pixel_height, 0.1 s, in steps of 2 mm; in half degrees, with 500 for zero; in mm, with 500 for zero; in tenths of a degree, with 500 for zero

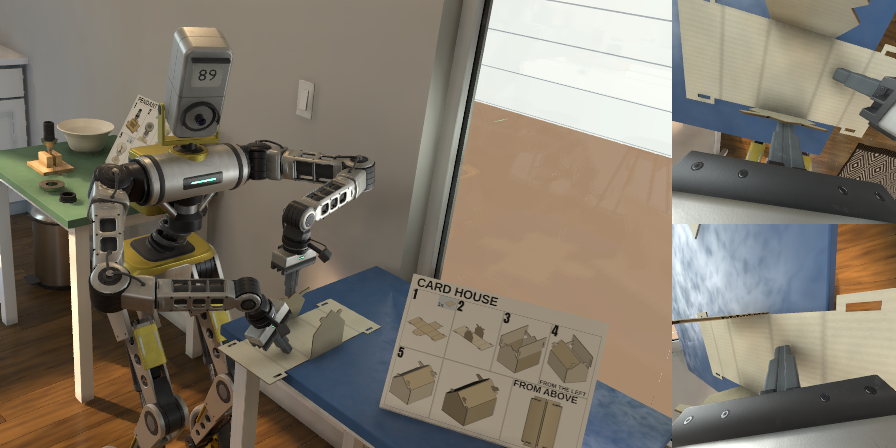R -16 948 1443, 46 83 32, -46 53 -71, 0. L -21 860 1561, -2 100 2, -67 0 -75, 0. Base. Camera 1747, 4 39 92, 99 -11 0

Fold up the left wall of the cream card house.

R285347398500500501500 L298306428498500498500 B500500500
